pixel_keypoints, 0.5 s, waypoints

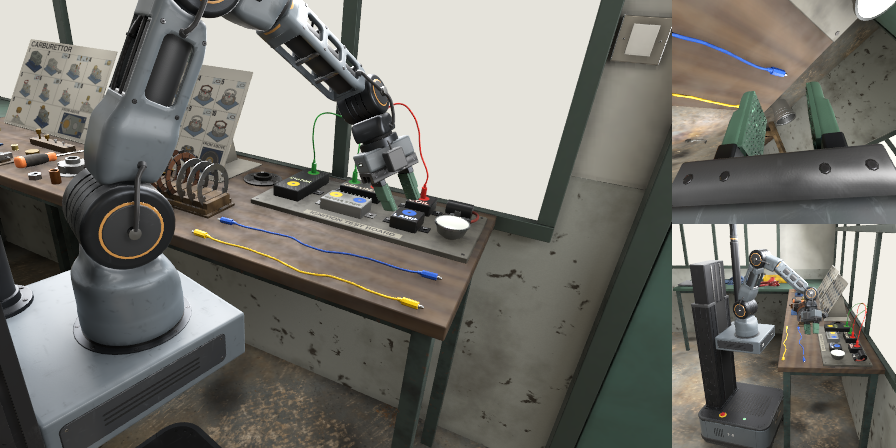R 118 -47 821, 38 90 22, 86 -43 27, 40. Base. Camera 425, 7 -90 -43

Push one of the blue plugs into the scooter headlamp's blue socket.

R545429479579523429595498460 B500500500
